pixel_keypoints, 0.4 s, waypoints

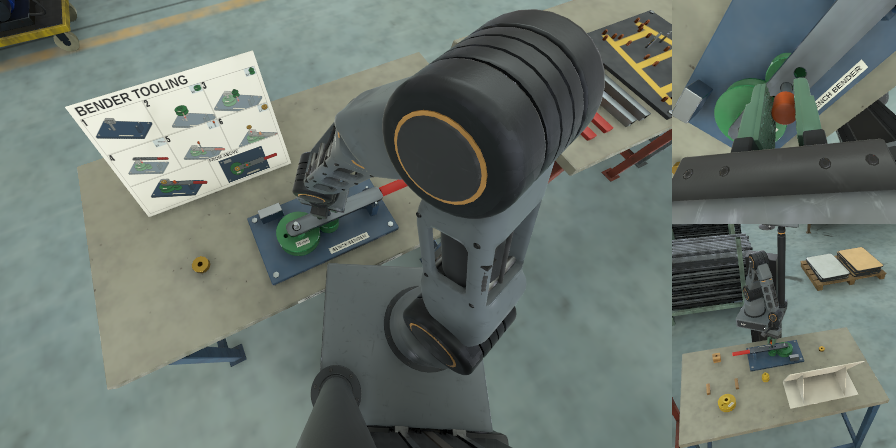R -19 -51 690, 8 14 99, 97 22 -11, 20. Base. Head 3 66. Camera 1591, 0 -41 -91

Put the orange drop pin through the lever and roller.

R485451517488468512495470516 B500500500 E498498
